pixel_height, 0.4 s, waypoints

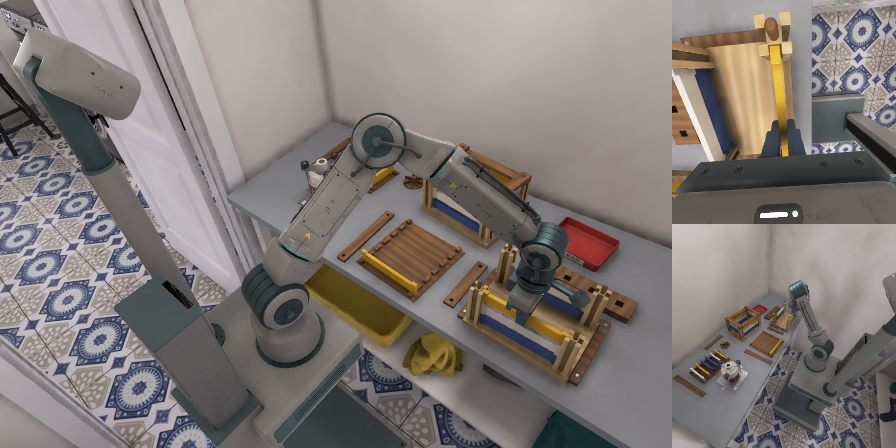R 295 855 549, -1 100 0, -68 0 -74, 9. Base. Camera 975, -9 69 72, 99 13 0

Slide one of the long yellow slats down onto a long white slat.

R522298178500500500517 B500500500
